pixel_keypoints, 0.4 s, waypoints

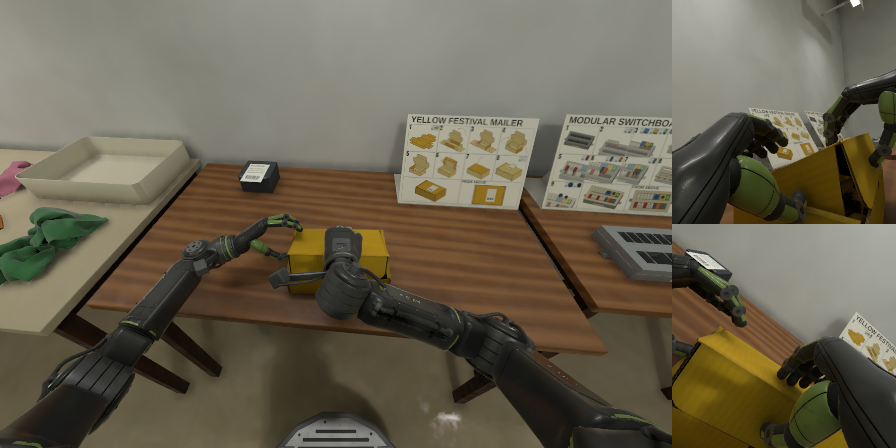R -3 72 579, -1 37 93, 3 -93 37, 50, tips 15 10 125, 21 76 125, 5 76 125, -13 81 122, -28 85 109. L -113 49 627, 91 32 26, -36 92 12, 58, tips 18 -16 122, 21 -90 126, 4 -89 126, -13 -90 122, -27 -91 109. Base. Head 0 45. Camera 587, 0 -71 -71

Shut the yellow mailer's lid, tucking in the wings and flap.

R498522527497565521498530516t500506500i500505500m500499499r500502500l500499500 L409510509449558512462505508t484522497i500500500m500501500r500500500l500498500 B500500500
